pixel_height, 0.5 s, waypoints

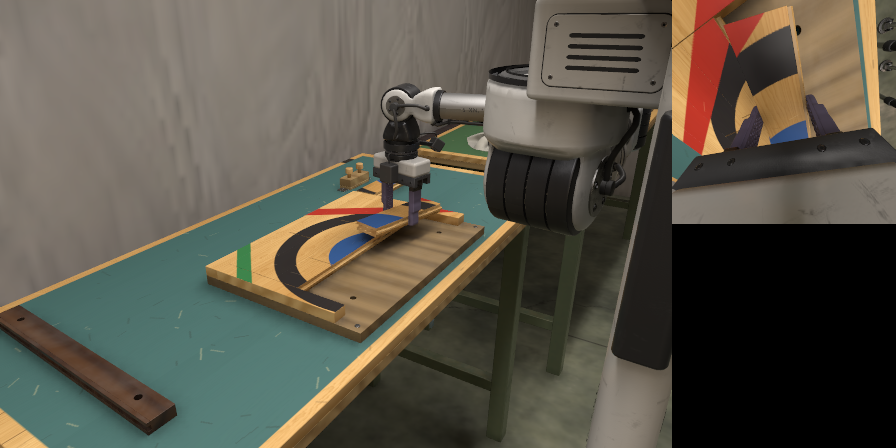R 118 416 1031, 0 100 -1, 65 -1 -76, 59. Base. Camera 488, -1 39 92, 100 3 0

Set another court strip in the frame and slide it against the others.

R416216063500474500490 B500500500
